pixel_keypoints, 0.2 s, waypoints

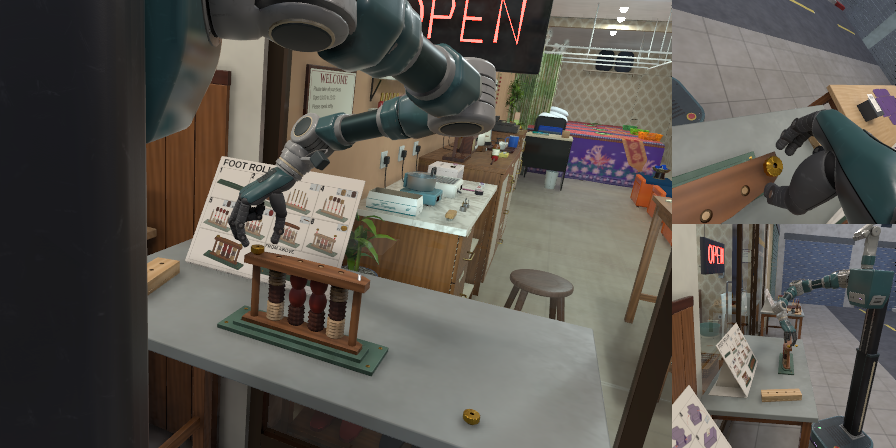R -148 27 977, -7 95 29, -94 3 -33, 42, tips 15 18 124, 24 75 125, 7 75 126, -10 40 66, -22 39 60. Base. Camera 504, 9 -96 -28

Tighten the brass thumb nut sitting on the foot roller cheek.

R425430499436514516409525486t500500500i500500500m500500500l500500499 B500500500
